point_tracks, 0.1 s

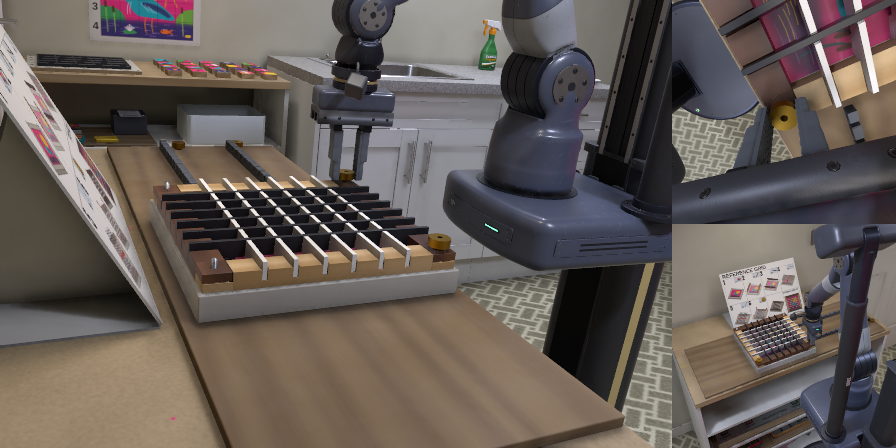R 15 -78 957, -9 94 34, -96 1 -29, 24. Base. Camera 329, 9 -94 -34
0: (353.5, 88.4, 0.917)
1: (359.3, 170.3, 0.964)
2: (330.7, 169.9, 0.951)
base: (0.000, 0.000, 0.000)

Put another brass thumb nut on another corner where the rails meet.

0: (353.3, 88.6, 0.917)
1: (351.7, 171.2, 0.956)
2: (338.4, 169.3, 0.959)
